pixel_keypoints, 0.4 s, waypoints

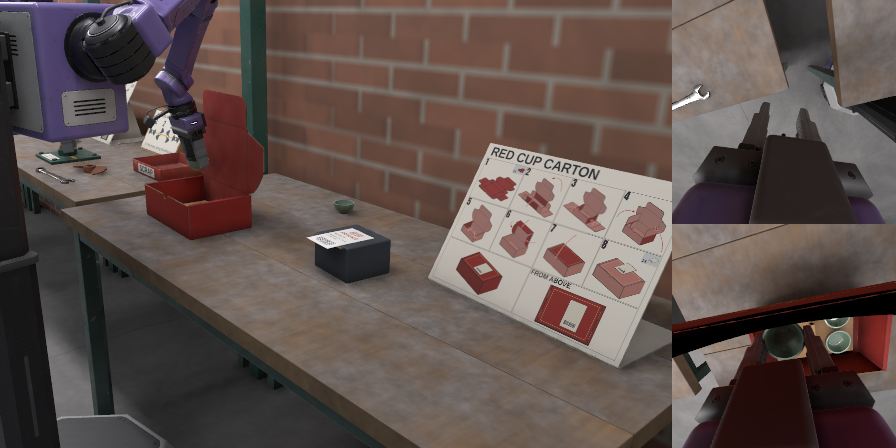R -357 -165 1678, 18 88 44, 61 25 -75, 53. L -750 -220 1832, 8 91 40, 22 37 -90, 40. Base. Camera 509, 2 -95 -31

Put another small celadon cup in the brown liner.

R348364508356425506367433510 L224319500 B500500500
